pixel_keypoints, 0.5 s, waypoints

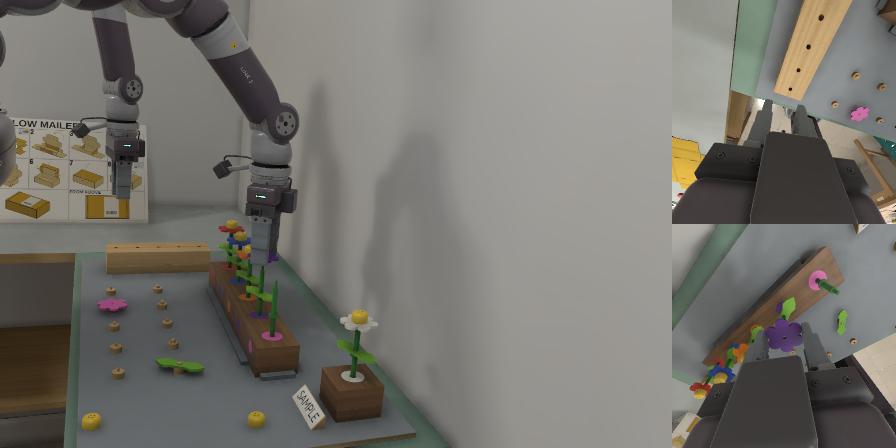R -122 49 1054, -10 96 25, -16 23 -96, 48. L -469 -71 1354, -10 97 24, 51 26 -82, 33. Base. Camera 491, 10 -96 -25

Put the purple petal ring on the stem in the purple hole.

R433449502432544498422558507 L287368500288454500283446500 B501500500
